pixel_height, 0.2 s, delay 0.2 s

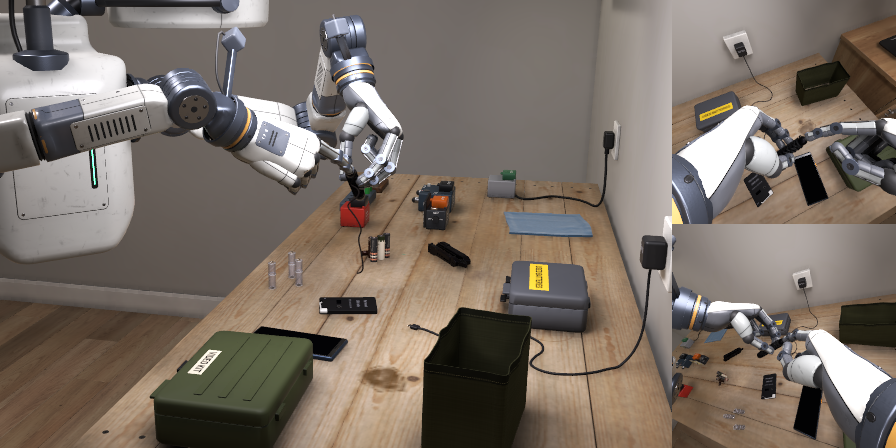R -47 231 1107, 13 56 82, 95 16 -26, 0, tips 33 78 94, 29 111 121, 5 40 64, -10 38 59, -22 37 54. L 29 248 1138, -38 86 -35, -91 -28 30, 11, tips 14 -32 124, 22 -57 125, 6 -58 125, -10 -42 56, -22 -42 51. Camera 504, 0 27 96, 100 0 0

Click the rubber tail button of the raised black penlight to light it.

R301168273500500500500t500500501i499498501m500500500r500499501l500500500 L355175257500500500490t503474490i498512495m500511495r500500500l500500500
